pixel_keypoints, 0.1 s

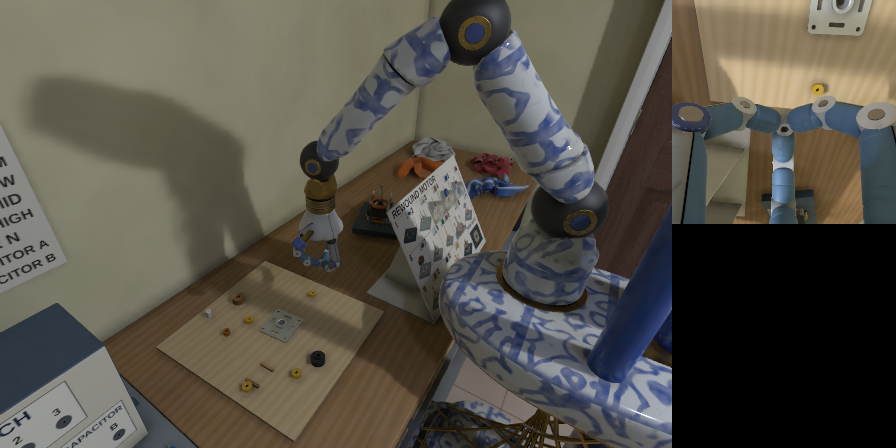R -31 93 831, 0 85 53, -57 -44 70, 7, tips 0 -11 131, 10 6 132, -10 5 132. Base. Camera 681, 0 -85 -53

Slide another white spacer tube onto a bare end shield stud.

R492474554495543553491537548t500504498i494497496m507497496 B500500500
